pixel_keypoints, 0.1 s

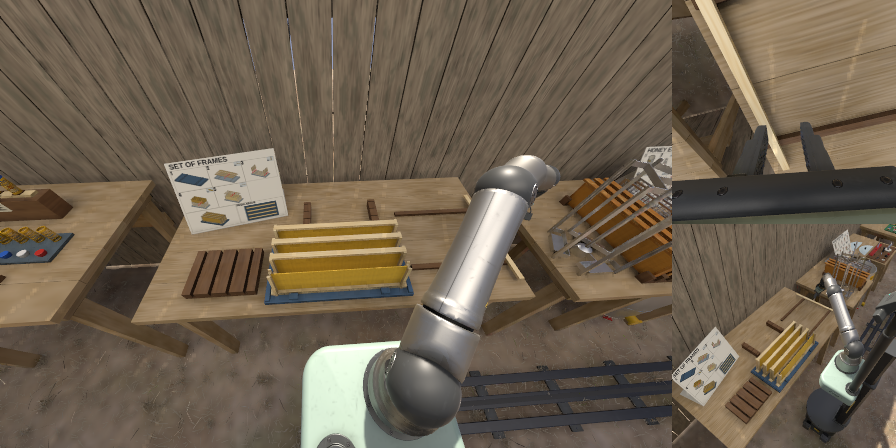R 606 -41 862, 0 42 91, -99 -10 4, 34. Base. Camera 762, 0 -64 -77

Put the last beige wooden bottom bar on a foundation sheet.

R678470550661491547649491543 B500500500
